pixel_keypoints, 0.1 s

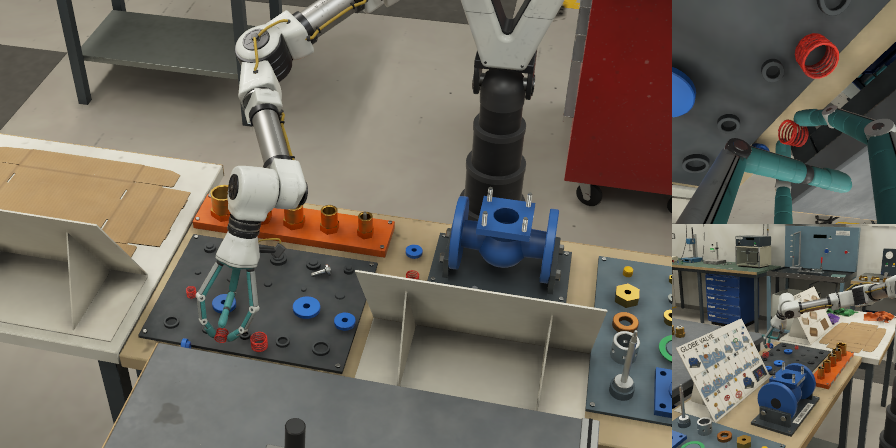R -215 204 1943, -22 93 31, -6 31 -95, 47, tips 0 54 154, 16 8 200, -16 8 200. Base. Camera 1445, -2 -76 -65

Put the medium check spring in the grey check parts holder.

R404570499390642499390662507t500500500i492498497m508499498 B500500500
